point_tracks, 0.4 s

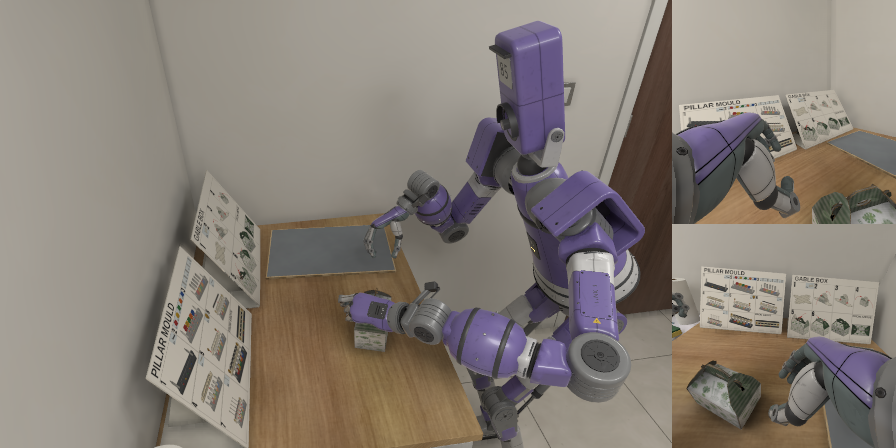R 136 83 1321, -2 100 8, -99 -3 10, 42, tips 15 18 124, 21 75 126, 4 75 126, -13 75 122. L 54 205 1098, -21 32 92, 93 36 9, 26, tips 16 -18 107, 16 -76 108, 6 -44 74, -10 -40 66. Base. Camera 948, -3 -84 -54
0: (384.2, 210.0, 1.312)
1: (393.8, 252.6, 1.318)
2: (372.0, 251.7, 1.324)
3: (0.015, 0.018, 0.124)
4: (0.021, 0.075, 0.126)
5: (0.004, 0.075, 0.126)
6: (-0.013, 0.075, 0.122)
10: (372.6, 301.4, 0.987)
11: (367.1, 313.3, 1.100)
12: (349.0, 306.7, 1.096)
13: (0.016, -0.018, 0.107)
14: (0.016, -0.076, 0.108)
15: (0.006, -0.044, 0.074)
16: (-0.010, -0.040, 0.066)
base: (0.000, 0.000, 0.000)

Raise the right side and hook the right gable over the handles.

done
